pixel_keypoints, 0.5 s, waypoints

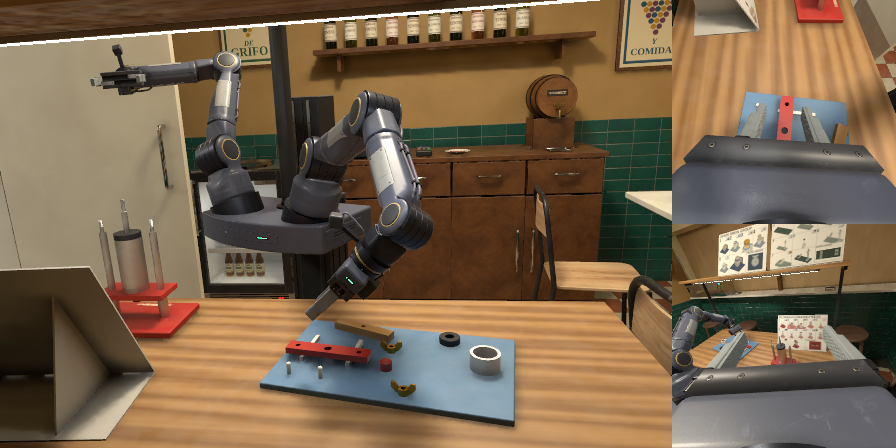R -623 -406 1437, 20 30 -93, -98 13 -17, 110. L -30 146 914, -65 65 39, 30 -26 92, 50. Base. Camera 491, -5 -97 -25

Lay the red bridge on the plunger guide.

R289283500305282500257288500 L553601507513647508502673509 B500500500
